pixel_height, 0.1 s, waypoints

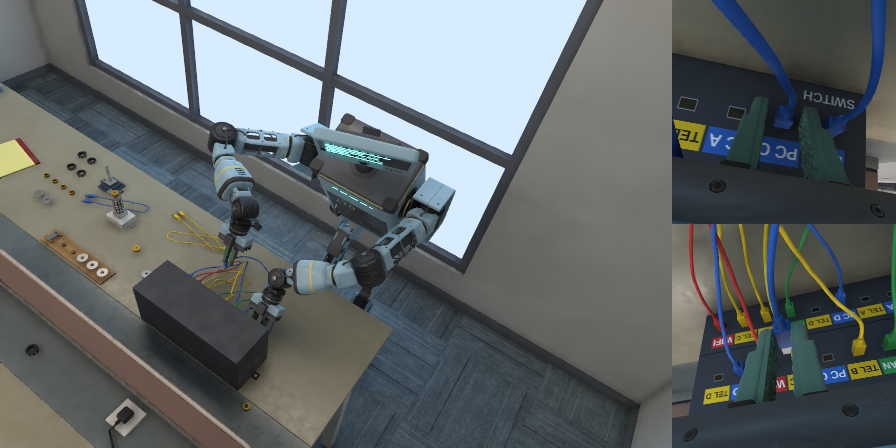R -203 1386 1090, -25 90 -36, 83 1 -56, 13. L -93 1517 899, -37 74 -56, 83 -1 -56, 27. Base. Camera 1568, 9 72 68, 99 -12 0

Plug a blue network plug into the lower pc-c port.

R229273162499499500487 L256325072500500500500 B500500500
